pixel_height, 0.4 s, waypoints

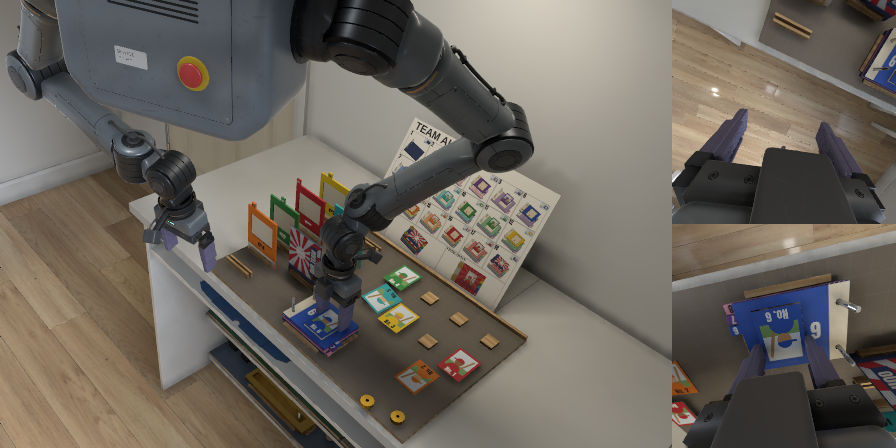R 79 1009 1020, 0 100 0, -68 0 73, 55. L -218 888 1048, 9 99 14, 83 0 -56, 94. Base. Camera 1053, 5 60 80, 100 -8 0

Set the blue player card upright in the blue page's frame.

R332314044500500500515 L189252165 B500500500
